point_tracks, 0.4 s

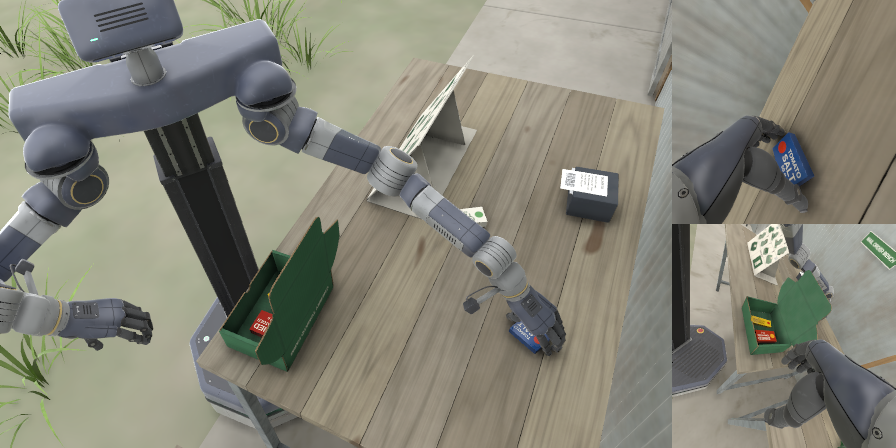R -407 210 970, 9 64 76, 91 -35 20, 72, tips 15 3 124, 21 90 125, 4 90 125, -13 91 121, -28 92 108. L 441 247 1165, 27 50 82, -61 -57 55, 96, tips 15 10 123, 21 -102 125, 4 -104 125, -12 -104 122, -27 -99 105. Base. Camera 1922, -9 -64 -76
0: (91.7, 300.5, 0.879)
1: (95.6, 343.9, 0.961)
2: (144.2, 324.5, 0.979)
3: (0.015, 0.003, 0.124)
4: (0.021, 0.090, 0.125)
5: (0.004, 0.090, 0.125)
6: (-0.013, 0.091, 0.121)
7: (-0.028, 0.092, 0.108)
10: (531.4, 313.0, 1.066)
11: (508.7, 314.5, 1.196)
12: (550.5, 349.7, 1.133)
13: (0.015, 0.010, 0.123)
14: (0.021, -0.102, 0.125)
15: (0.004, -0.104, 0.125)
16: (-0.012, -0.104, 0.122)
17: (-0.027, -0.099, 0.105)
base: (0.000, 0.000, 0.000)

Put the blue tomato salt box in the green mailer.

0: (91.8, 300.5, 0.879)
1: (95.6, 343.8, 0.961)
2: (144.2, 324.5, 0.979)
6: (-0.013, 0.090, 0.122)
10: (531.4, 313.0, 1.066)
11: (510.7, 316.1, 1.193)
12: (548.3, 347.9, 1.136)
13: (0.015, 0.004, 0.124)
14: (0.021, -0.094, 0.126)
15: (0.004, -0.096, 0.125)
16: (-0.012, -0.099, 0.122)
17: (-0.028, -0.088, 0.109)
